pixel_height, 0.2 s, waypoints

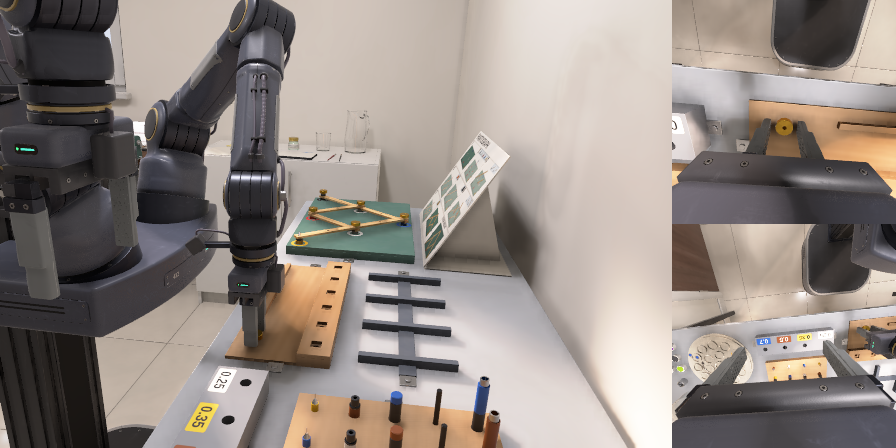R -218 175 412, 0 100 0, 14 0 99, 110. L -114 408 681, 0 100 0, 11 0 99, 37. Base. Camera 430, 1 31 95, 100 -4 0

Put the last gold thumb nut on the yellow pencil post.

R089255255500500500500 L254330021500500500463 B500500500
